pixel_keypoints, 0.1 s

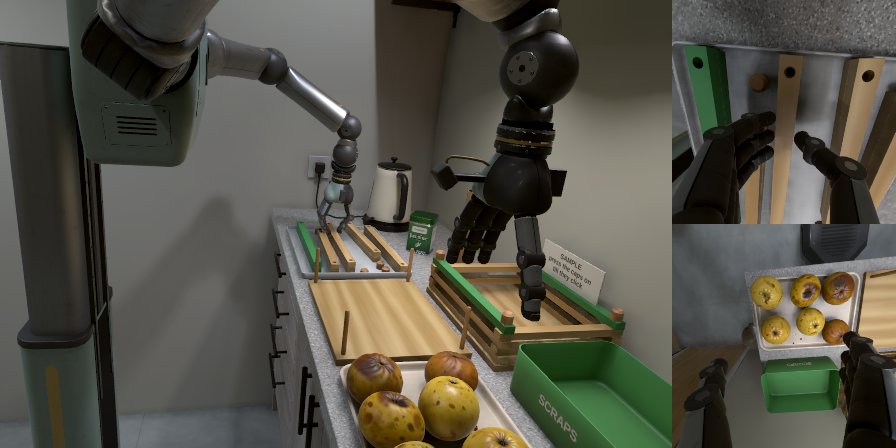R 191 61 577, -9 95 31, -19 -32 93, 126, tips 0 -75 145, 23 74 147, 0 74 147, -23 74 147. L -8 11 1516, -16 94 29, 97 9 24, 22, tips 0 21 145, 23 -18 147, 0 -19 147, -23 -18 147. Base. Camera 521, 8 -95 -31

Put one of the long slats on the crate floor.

R678428500i500500500m500500500r500500500 L501449501504505501488503500t500504500i500495500m500496500r500495500 B500500500
